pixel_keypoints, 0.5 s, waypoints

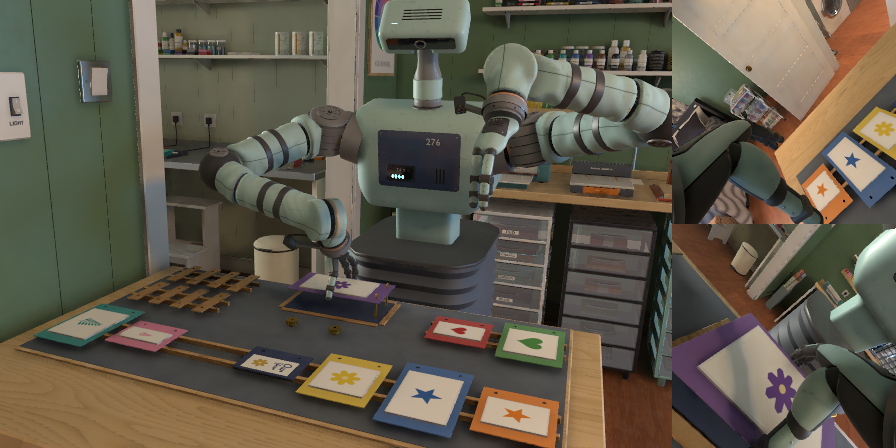R 9 135 1256, 3 96 26, 38 -25 89, 81, tips 13 -21 97, 18 100 98, 3 100 100. L 216 -42 873, -1 97 25, 39 -22 89, 81, tips 13 10 103, 18 -89 104, 3 -90 105. Base. Camera 1267, 2 -97 -24

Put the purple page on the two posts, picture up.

R502515501t500502501i500498500m501498501 L652332500 B500500500
